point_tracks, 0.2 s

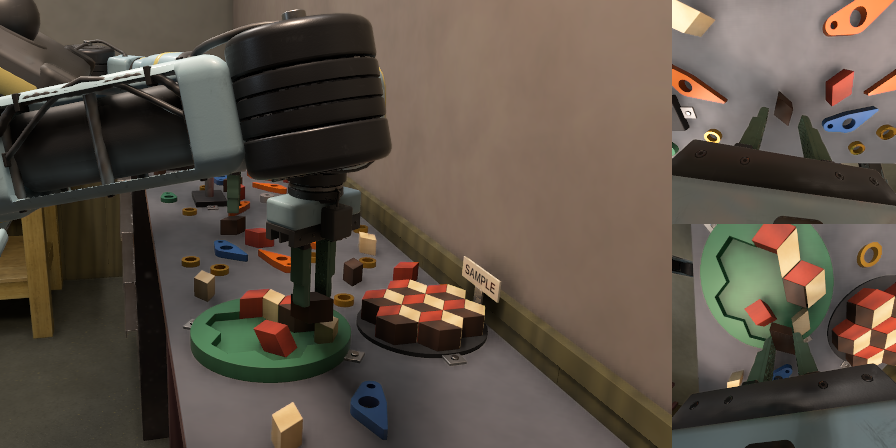R -28 81 798, -4 95 30, 67 -19 71, 26. L -191 -40 1246, -5 95 30, 9 30 -95, 43. Base. Camera 401, 5 -95 -30
0: (314.5, 193.6, 0.763)
1: (297.8, 295.4, 0.782)
2: (324.7, 285.3, 0.815)
10: (233.5, 138.3, 1.210)
11: (231.9, 206.4, 1.216)
12: (233.9, 197.3, 1.276)
base: (0.000, 0.000, 0.000)

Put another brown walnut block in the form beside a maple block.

0: (313.9, 196.8, 0.765)
1: (297.6, 297.6, 0.786)
2: (322.3, 288.3, 0.816)
10: (232.7, 141.5, 1.212)
11: (231.1, 209.5, 1.217)
12: (233.2, 200.3, 1.277)
